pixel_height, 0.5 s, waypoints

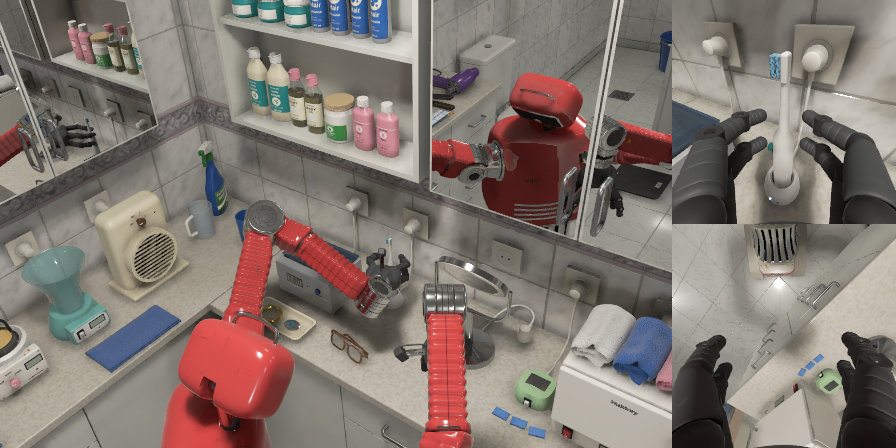R 130 1013 844, 0 100 1, -10 -1 100, 126, tips 18 -73 147, 18 73 147, -18 73 147, -18 -73 147. L 66 1136 1411, 24 29 93, 97 0 -25, 39, tips 18 28 147, 18 -27 147, -18 -28 146, -18 28 146. Camera 1281, -4 58 82, 100 8 0

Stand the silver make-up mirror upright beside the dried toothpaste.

R446391236521527497469t500517500i500480500m500480500r500520500 L384271180500500500505t500502500i500498500m500497500r500503500
